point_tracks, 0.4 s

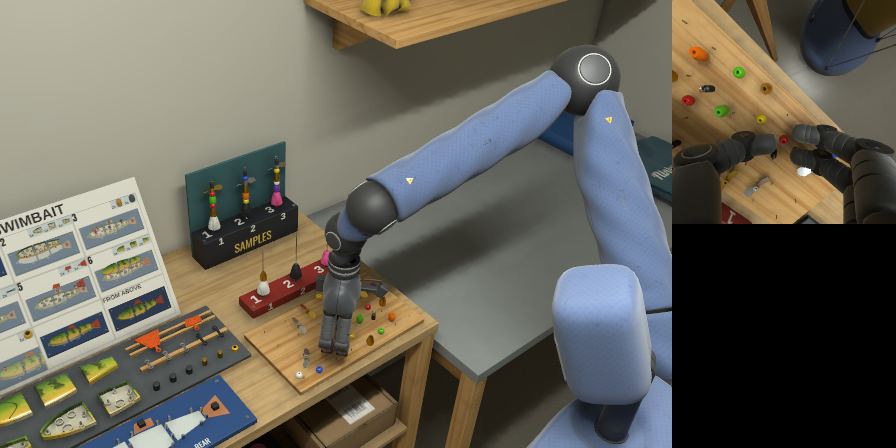R 5 228 1424, -5 81 59, -19 57 -80, 16, tips 0 -20 159, 15 19 160, -15 18 160. Base. Camera 1937, 5 -81 -59
0: (341.0, 292.6, 1.353)
1: (339.4, 331.9, 1.438)
2: (336.0, 344.5, 1.409)
3: (0.000, -0.020, 0.159)
4: (0.015, 0.019, 0.160)
5: (-0.015, 0.018, 0.160)
base: (0.000, 0.000, 0.000)

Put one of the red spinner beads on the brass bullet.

0: (340.7, 300.7, 1.365)
1: (339.1, 339.2, 1.449)
2: (335.7, 351.7, 1.421)
4: (0.015, 0.018, 0.160)
5: (-0.015, 0.018, 0.161)
